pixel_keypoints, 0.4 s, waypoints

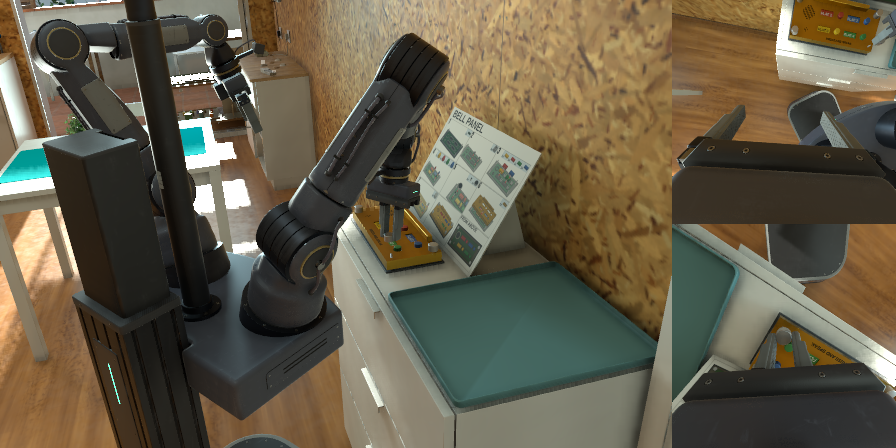R 121 20 1321, -2 94 33, -76 -23 60, 21. L -200 -245 1418, 35 80 49, 31 39 -87, 110. Base. Camera 1493, -7 -90 -43

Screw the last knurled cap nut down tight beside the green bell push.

R557437502558516507551514497 L393276500 B500500500
